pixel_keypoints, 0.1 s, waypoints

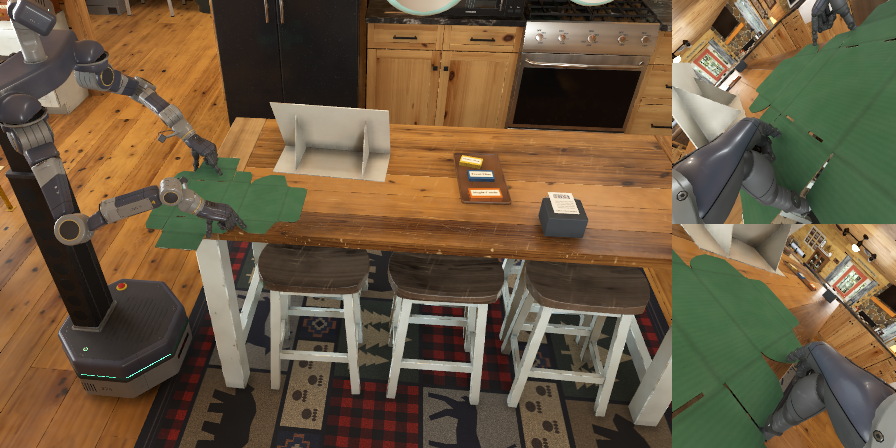R -357 20 1850, 15 75 64, 96 -26 8, 72, tips 15 -12 123, 15 106 124, 6 43 75, -10 40 66, -22 39 60. L -481 -200 2131, 14 81 57, -88 -16 44, 70, tips 17 11 122, 15 -106 124, 6 -44 74, -10 -40 67, -21 -39 60. Base. Camera 1170, -2 -78 -62

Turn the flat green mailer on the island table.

R381464496380512496403502496t500512501i499489501m500500500r500500500l500500501 L362373500364414499379417502t499496503i500511502m500500501r500501500l500500500 B500500500
